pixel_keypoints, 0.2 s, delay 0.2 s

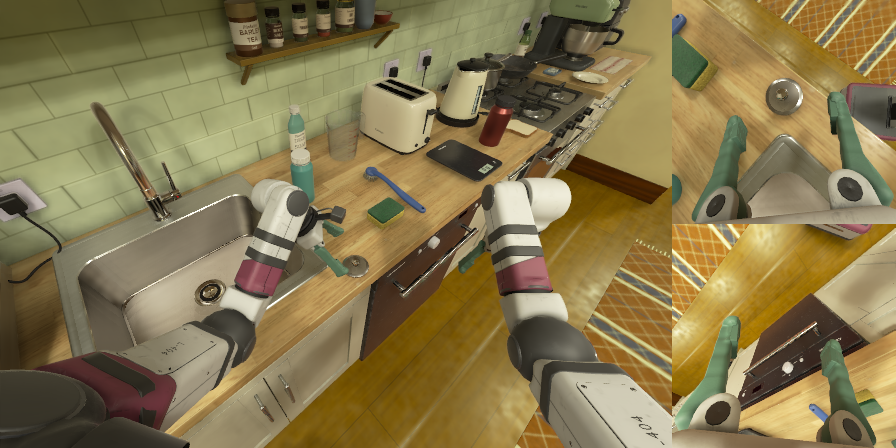R 338 103 626, 0 69 72, -97 -19 18, 100. L 6 61 662, 59 52 62, 7 73 -68, 100. Camera 1504, 0 -69 -72

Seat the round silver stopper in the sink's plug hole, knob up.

R677515500 L469498501505571499501511501
